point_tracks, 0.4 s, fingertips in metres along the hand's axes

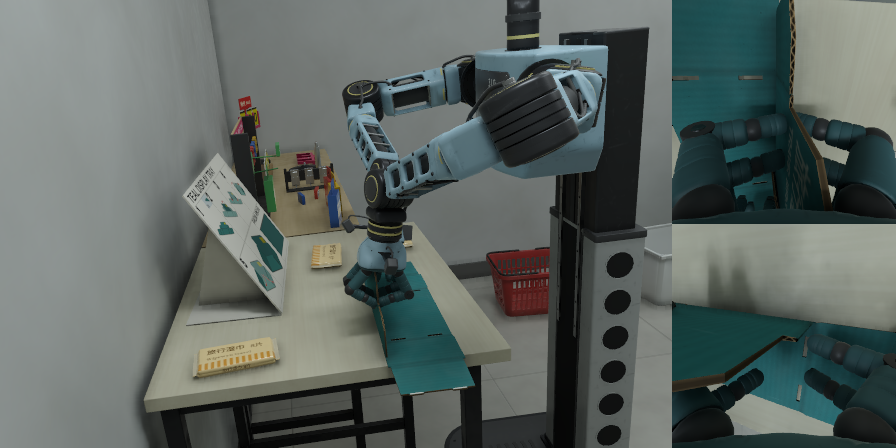R 94 121 1125, -7 100 -5, -12 4 99, 37, tips 19 -27 111, 19 26 111, -19 27 111, -19 -27 111. L 72 150 998, -8 95 30, -99 -5 -11, 0, tips 19 9 107, 19 -4 105, -19 -5 105, -19 8 107. Base. Camera 507, -10 -95 -31
0: (385.5, 223.9, 1.131)
1: (384.6, 284.2, 1.097)
2: (378.8, 282.3, 1.153)
3 thumb: (0.019, -0.027, 0.111)
4 index: (0.019, 0.026, 0.111)
5 middle: (-0.019, 0.027, 0.111)
6 ring: (-0.019, -0.027, 0.111)
10: (382.1, 243.9, 0.962)
11: (369.6, 306.8, 0.997)
12: (380.6, 307.1, 0.999)
13 thumb: (0.019, 0.009, 0.107)
14 index: (0.019, -0.004, 0.105)
15 middle: (-0.019, -0.005, 0.105)
16 ring: (-0.019, 0.008, 0.107)
base: (0.000, 0.000, 0.000)

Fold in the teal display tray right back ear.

0: (397.6, 197.1, 1.174)
1: (398.8, 254.3, 1.140)
2: (392.8, 254.0, 1.197)
4 index: (0.019, 0.027, 0.111)
5 middle: (-0.019, 0.027, 0.110)
6 ring: (-0.019, -0.027, 0.110)
10: (382.4, 244.2, 0.962)
11: (369.7, 307.0, 0.997)
12: (380.7, 307.4, 1.000)
13 thumb: (0.019, 0.003, 0.104)
14 index: (0.019, 0.006, 0.095)
15 middle: (-0.019, 0.006, 0.095)
16 ring: (-0.019, -0.002, 0.099)
